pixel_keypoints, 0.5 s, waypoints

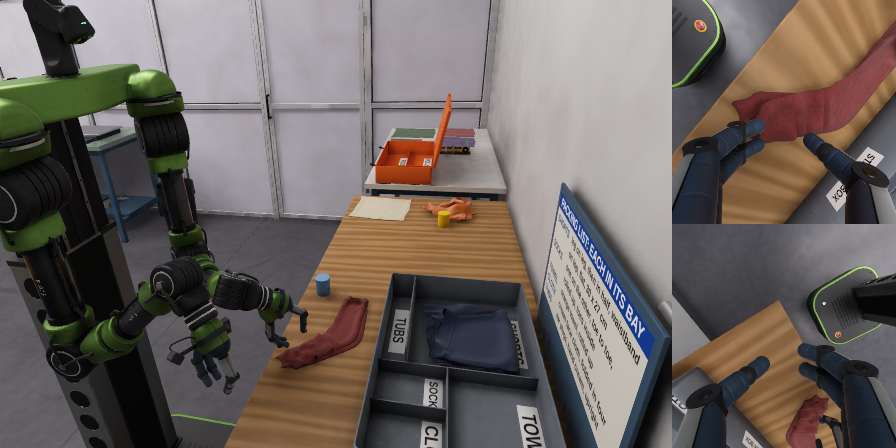R -238 323 888, 5 91 42, -79 -23 58, 30, tips 0 -24 145, 12 23 147, -12 23 146. L -117 301 1183, 36 77 52, 84 -51 18, 41, tips 0 30 145, 12 -29 147, -12 -29 146. Base. Camera 849, -5 -90 -42

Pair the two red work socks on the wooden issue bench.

R374664500t500500500i500501500m500501500 L453628513462681503444686495t500499501i500500500m500501500 B500500500
